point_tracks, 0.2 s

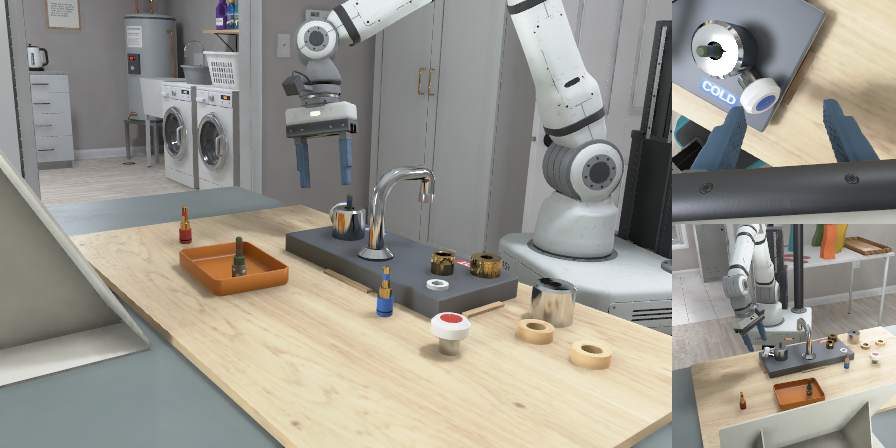R -18 -74 1058, 7 100 2, -93 5 37, 62. Camera 1117, 3 -97 -26
0: (319.6, 106.1, 1.056)
1: (347.4, 176.4, 1.043)
2: (302.0, 180.4, 1.074)

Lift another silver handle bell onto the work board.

0: (320.9, 106.9, 1.065)
1: (351.2, 175.3, 1.050)
2: (303.6, 180.9, 1.069)
